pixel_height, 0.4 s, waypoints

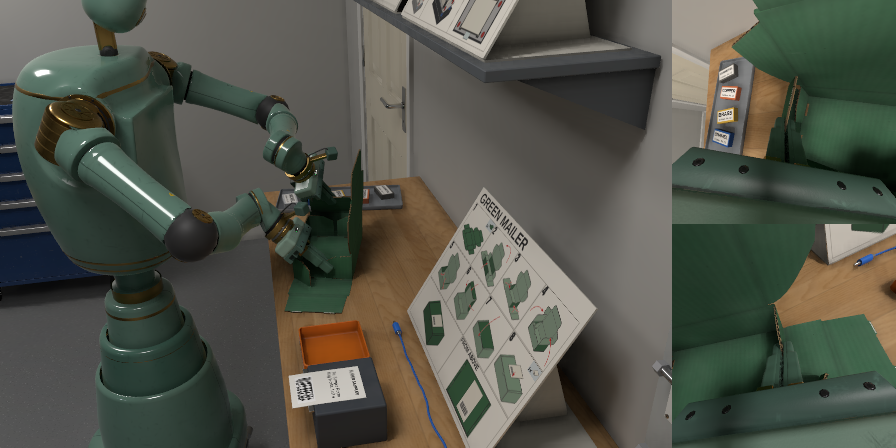R -57 698 1218, 73 67 -11, -13 -1 -99, 2. L -46 621 1419, 48 78 41, -11 52 -85, 2. Base. Camera 735, -2 44 90, 100 5 0

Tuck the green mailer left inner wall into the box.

R326266034499499502498 L330198112498500500522 B500500500
